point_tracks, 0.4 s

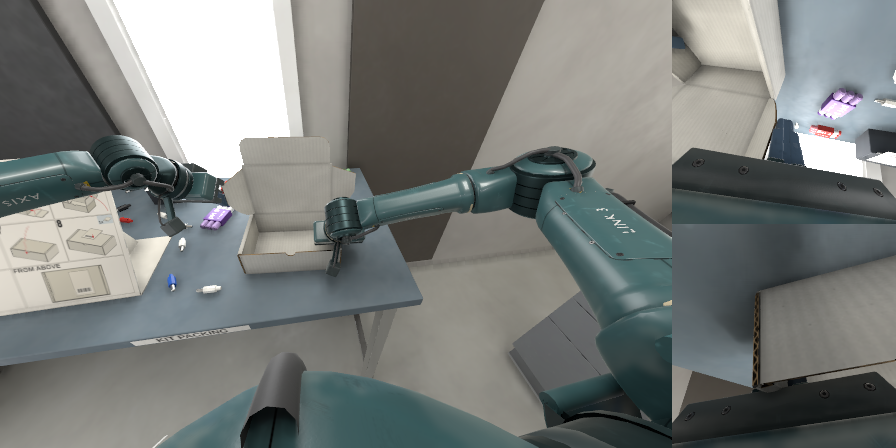R 0 44 598, -6 26 96, -100 4 -7, 9. L -262 -53 527, 21 17 96, -97 -4 22, 0. Base. Camera 448, 0 -75 -66
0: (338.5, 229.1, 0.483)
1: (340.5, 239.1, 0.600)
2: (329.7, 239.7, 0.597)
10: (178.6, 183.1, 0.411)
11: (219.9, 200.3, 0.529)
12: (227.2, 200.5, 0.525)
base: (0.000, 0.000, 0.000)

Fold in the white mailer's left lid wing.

0: (339.6, 235.7, 0.492)
1: (339.3, 242.4, 0.609)
2: (331.9, 243.0, 0.608)
10: (199.4, 190.0, 0.403)
11: (236.7, 206.2, 0.521)
12: (244.3, 206.5, 0.516)
